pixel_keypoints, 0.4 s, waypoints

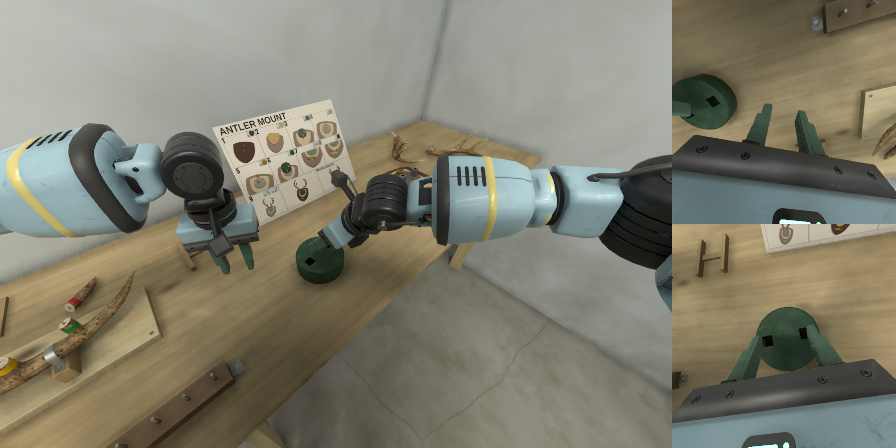R -25 31 555, -50 31 81, 64 -50 59, 62. L -187 77 458, 0 74 67, -97 16 -17, 34. Base. Head 0 42. Camera 1367, 0 -74 -67

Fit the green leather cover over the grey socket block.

R515500518475537516498508514 L380487500 B500500500
